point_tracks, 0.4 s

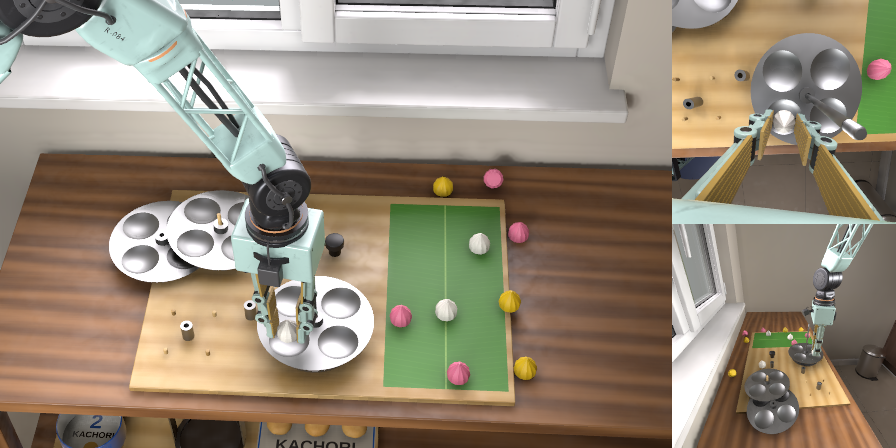R -77 158 1754, 3 67 75, 97 16 -18, 37. Base. Camera 1509, -2 -67 -75
0: (281.7, 275.0, 1.665)
1: (269.1, 319.6, 1.759)
2: (303.7, 325.9, 1.749)
base: (0.000, 0.000, 0.000)

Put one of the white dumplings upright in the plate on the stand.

0: (282.1, 281.3, 1.675)
1: (269.5, 325.3, 1.770)
2: (303.8, 331.5, 1.760)
